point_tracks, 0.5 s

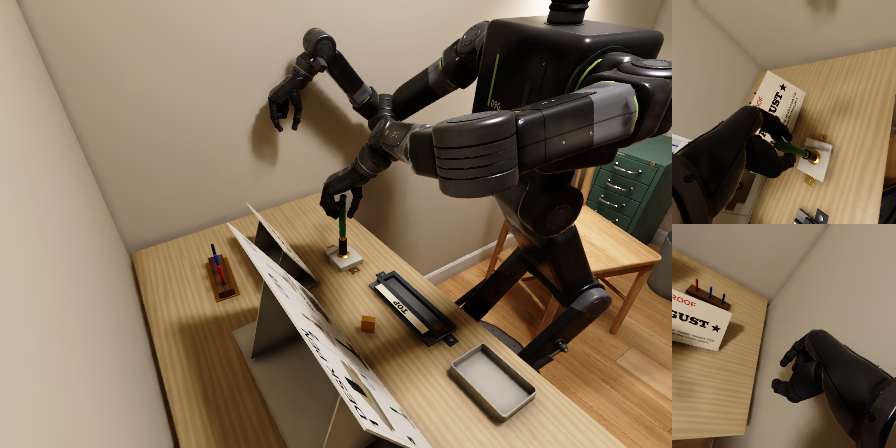R -135 -268 1035, 3 82 57, -97 15 -17, 12, tips 15 28 125, 15 65 125, 6 44 75, -10 40 66, -21 39 59. L 16 -27 896, 3 83 56, 98 9 -18, 18, tips 15 -30 124, 24 -63 125, 6 -63 125, -10 -41 61, -22 -40 55. Base. Camera 633, -3 -82 -57
0: (281.2, 80.0, 0.967)
1: (291.8, 124.7, 1.038)
2: (280.3, 126.0, 1.032)
3: (0.015, 0.028, 0.125)
4: (0.015, 0.065, 0.125)
5: (0.006, 0.044, 0.075)
6: (-0.010, 0.040, 0.066)
7: (-0.021, 0.039, 0.059)
10: (340.9, 165.5, 0.829)
11: (349.7, 212.2, 0.893)
12: (334.1, 210.9, 0.900)
13: (0.015, -0.030, 0.124)
14: (0.024, -0.063, 0.125)
15: (0.006, -0.063, 0.125)
16: (-0.010, -0.041, 0.061)
17: (-0.022, -0.040, 0.055)
base: (0.000, 0.000, 0.000)

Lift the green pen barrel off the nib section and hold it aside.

0: (281.1, 80.1, 0.968)
1: (291.6, 124.8, 1.039)
2: (280.3, 126.0, 1.033)
3: (0.014, 0.028, 0.124)
4: (0.015, 0.066, 0.125)
10: (340.9, 165.5, 0.827)
11: (346.5, 214.8, 0.882)
12: (337.2, 208.0, 0.908)
13: (0.015, -0.031, 0.124)
14: (0.024, -0.064, 0.125)
15: (0.006, -0.063, 0.126)
16: (-0.010, -0.041, 0.065)
17: (-0.021, -0.039, 0.059)
